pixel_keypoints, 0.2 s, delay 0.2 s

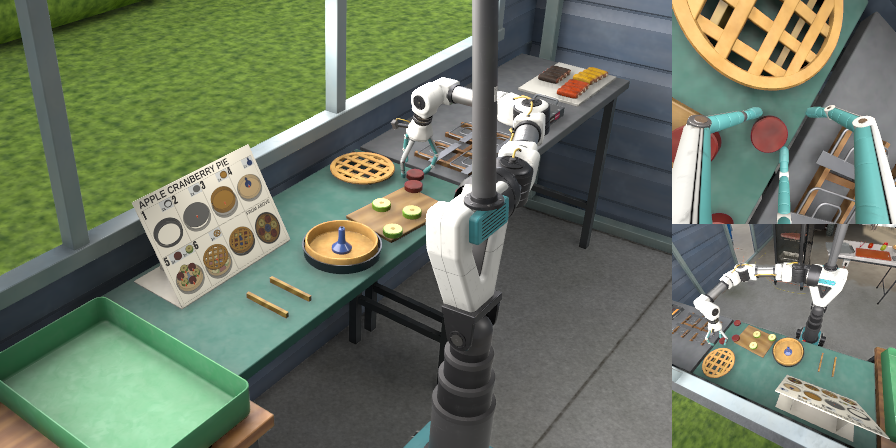R 250 -183 2817, -9 69 72, 63 -52 58, 76, tips 0 -44 199, 38 22 199, -38 22 200. Base. Camera 1355, 0 -85 -53

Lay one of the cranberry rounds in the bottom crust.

R580374500568424502580408498t500510499i489494499m510494499 B500500500
